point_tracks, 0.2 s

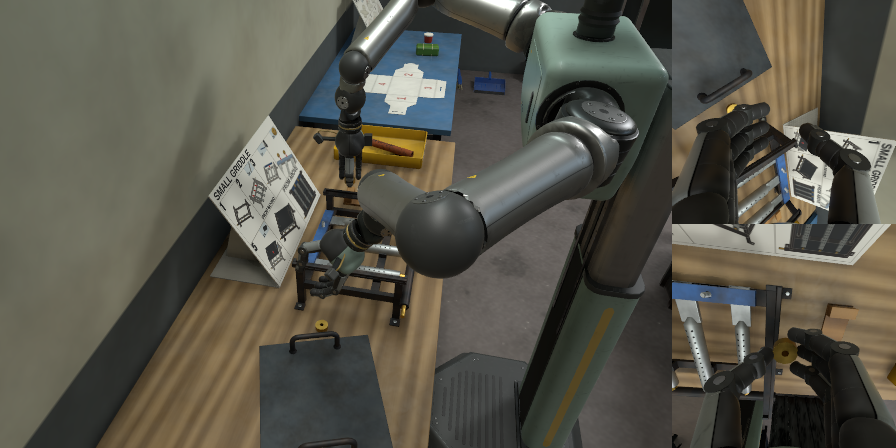R 38 -129 1395, 1 78 62, 5 -62 78, 25, tips 0 -21 145, 23 13 146, 0 22 148, -23 13 146. L -51 108 1061, -59 53 61, -72 -68 -10, 35, tips 0 27 145, 23 -25 147, 0 -25 147, -23 -25 147. Base. Camera 933, -1 -79 -62
0: (349.1, 137.2, 1.320)
1: (348.7, 180.6, 1.377)
2: (349.2, 171.5, 1.413)
3: (0.000, -0.021, 0.145)
4: (0.023, 0.013, 0.146)
5: (0.000, 0.022, 0.148)
6: (-0.023, 0.013, 0.146)
10: (345.3, 245.6, 0.988)
11: (301.1, 266.0, 1.058)
12: (320.2, 283.6, 1.064)
13: (0.000, 0.027, 0.145)
14: (0.023, -0.025, 0.147)
15: (0.000, -0.025, 0.147)
16: (-0.023, -0.025, 0.147)
base: (0.000, 0.000, 0.000)

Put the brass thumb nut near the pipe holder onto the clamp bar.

0: (343.2, 141.8, 1.301)
1: (344.0, 184.0, 1.364)
2: (342.9, 177.9, 1.387)
3: (0.000, -0.018, 0.145)
4: (0.023, 0.015, 0.146)
5: (0.000, 0.013, 0.146)
6: (-0.023, 0.014, 0.146)
10: (345.3, 245.6, 0.988)
11: (301.1, 265.9, 1.058)
12: (320.1, 283.5, 1.064)
15: (0.000, -0.026, 0.147)
